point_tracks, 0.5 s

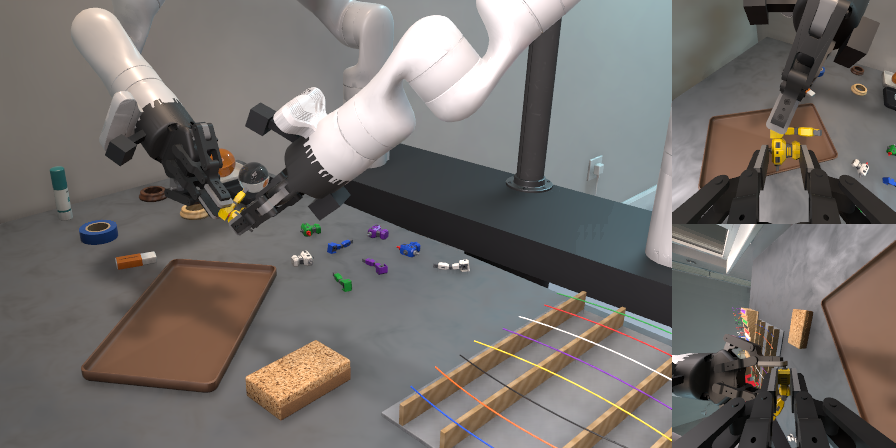R -155 -34 909, 57 73 -38, -45 67 60, 13. L -102 -14 893, -68 45 58, 39 -45 81, 34. Camera 1248, -1 -91 -41
0: (166.9, 131.8, 0.954)
1: (217.1, 187.0, 0.899)
2: (208.2, 204.7, 0.918)
10: (317.0, 163.3, 0.823)
11: (263.3, 202.5, 0.914)
12: (242.5, 221.3, 0.871)

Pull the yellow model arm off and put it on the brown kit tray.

0: (153.8, 122.7, 0.955)
1: (201.0, 180.8, 0.903)
2: (195.8, 191.8, 0.915)
10: (317.6, 164.3, 0.823)
11: (257.7, 209.4, 0.901)
12: (250.0, 216.4, 0.884)
